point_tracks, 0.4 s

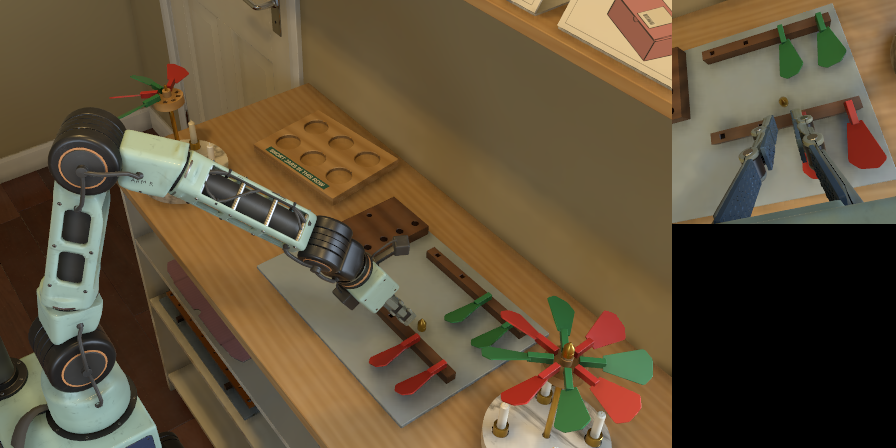R 109 147 1430, 44 42 79, 57 55 -61, 22. Base. Camera 2019, -2 -75 -67
0: (369.7, 283.2, 1.335)
1: (391.0, 301.0, 1.443)
2: (406.1, 315.9, 1.417)
base: (0.000, 0.000, 0.000)

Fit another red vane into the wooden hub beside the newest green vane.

0: (378.5, 299.6, 1.331)
1: (399.5, 316.5, 1.438)
2: (414.8, 331.6, 1.412)
